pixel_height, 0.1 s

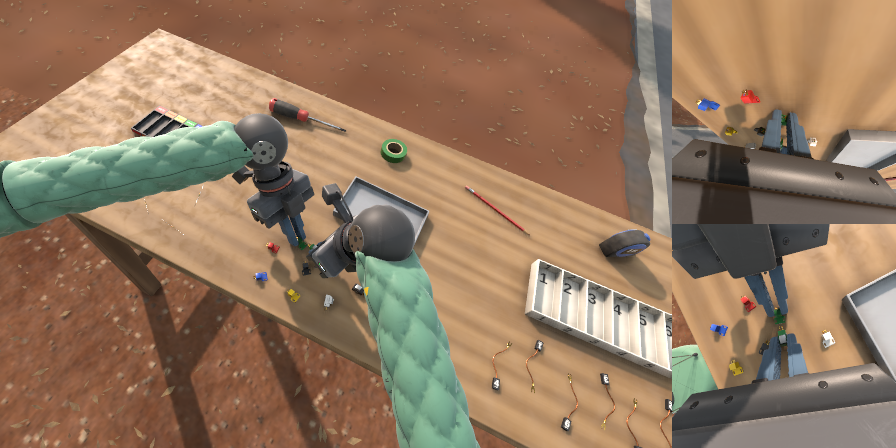R 34 586 304, -35 88 33, 68 0 73, 11. L -12 605 343, 31 90 -30, 69 0 72, 9. Camera 621, 9 85 53, 99 -11 0

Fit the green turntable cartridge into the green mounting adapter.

R315250028501501501489 L295235016500500500491
